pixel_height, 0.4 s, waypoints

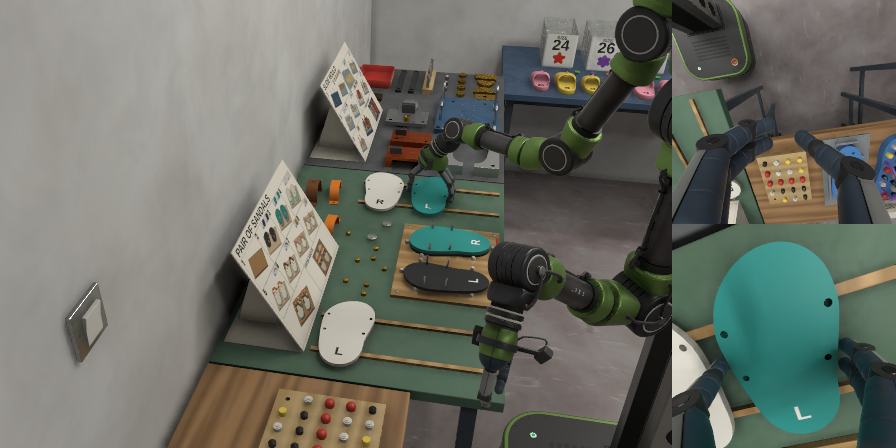R 287 1117 1837, 0 100 1, 92 1 -39, 119, tips 0 -69 145, 12 67 147, -12 67 146. L 261 908 832, 0 100 0, -44 0 -90, 22, tips 0 20 146, 12 -19 146, -12 -19 146. Base. Camera 1139, 0 56 83, 100 0 0

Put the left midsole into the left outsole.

R429191022500500500479t500508501i500492501m500493501 L489391232500500500501t500500500i500500500m500500500 B500500500
